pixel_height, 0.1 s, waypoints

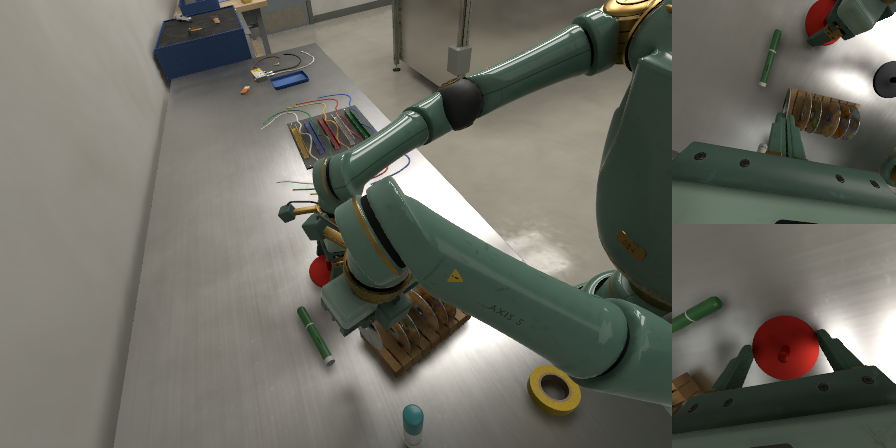R -95 543 456, -24 97 -8, -29 1 96, 89. L -20 416 257, -15 97 20, 82 1 57, 0. Camera 560, -10 68 73, 99 14 0

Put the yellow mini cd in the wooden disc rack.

R328267014500500500490 L365315145500500500499
